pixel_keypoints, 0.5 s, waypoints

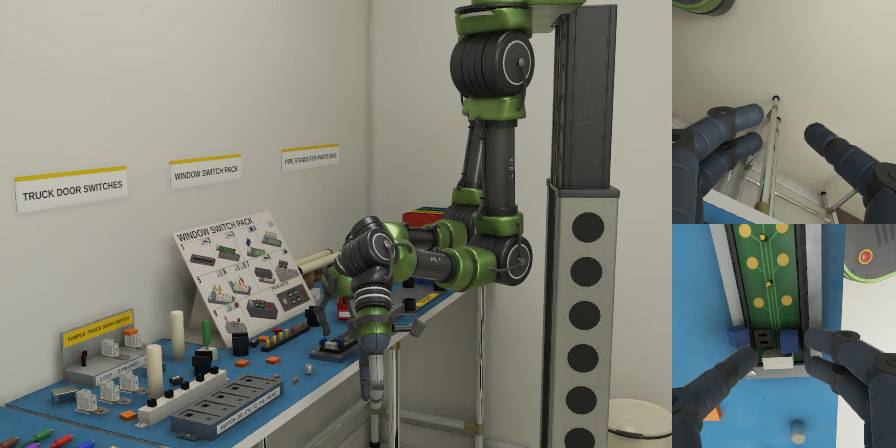R 4 242 1657, -5 98 18, 88 13 -46, 34, tips 0 -28 147, 12 23 147, -12 23 146. L 63 285 1216, 1 99 16, 5 16 -99, 29, tips 0 24 145, 12 -23 146, -12 -23 146. Base. Camera 545, -1 -99 -16

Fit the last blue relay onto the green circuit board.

R503573501494649498514653499t500504499i500500500m500500500 L536652500t500500500i500500500m500500500 B500500500
